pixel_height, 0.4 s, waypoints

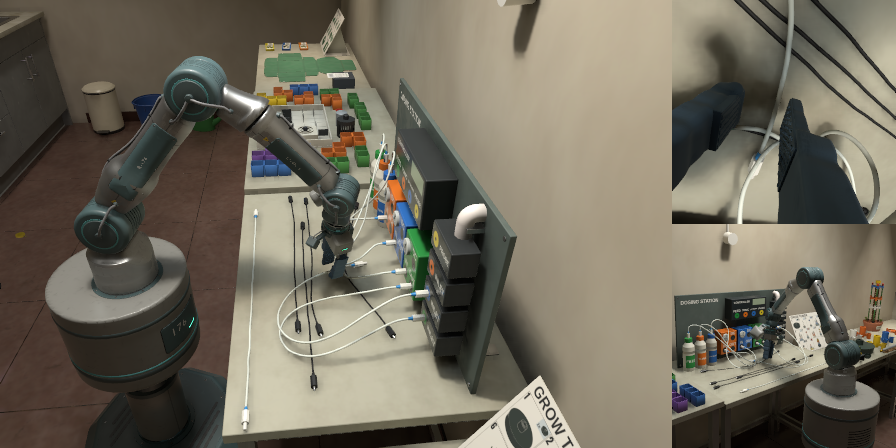R -14 798 1005, -12 96 25, -41 -28 87, 34. Base. Camera 849, 0 56 83, 100 -1 0

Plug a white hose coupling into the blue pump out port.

R327270012500500500484 B500500500
